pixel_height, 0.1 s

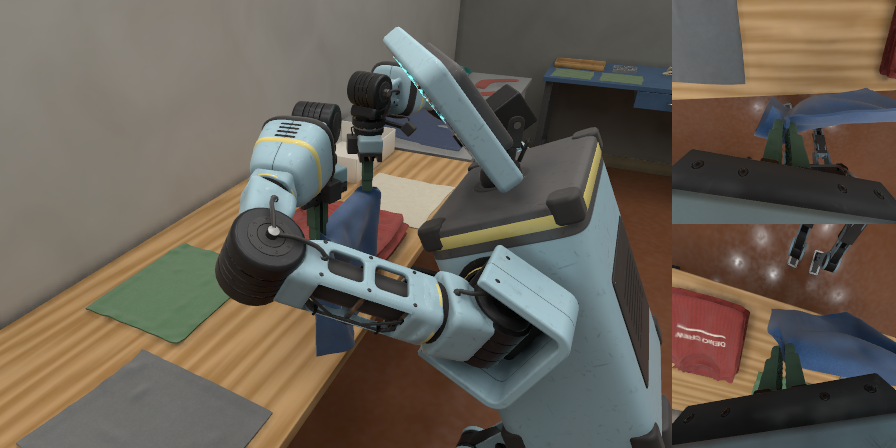R 69 477 1070, 0 100 -1, 6 -1 -100, 6. L -32 480 859, 0 100 0, 67 0 74, 6. Base. Camera 813, 0 47 88, 100 0 0

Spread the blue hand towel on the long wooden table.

R363196306500500500499 L313245305500501500499 B500500500
